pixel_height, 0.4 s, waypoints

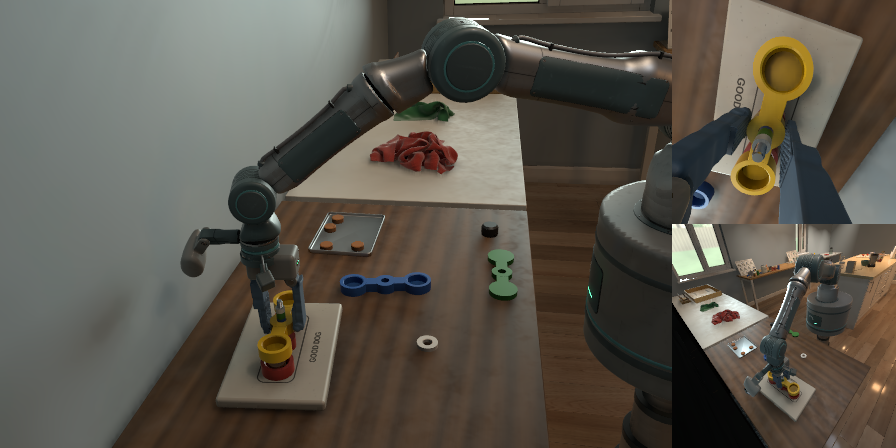R -153 654 916, 1 100 0, -99 0 11, 41. Base. Camera 725, -3 45 89, 100 6 0

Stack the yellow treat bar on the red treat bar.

R271329057500500500492 B500500500
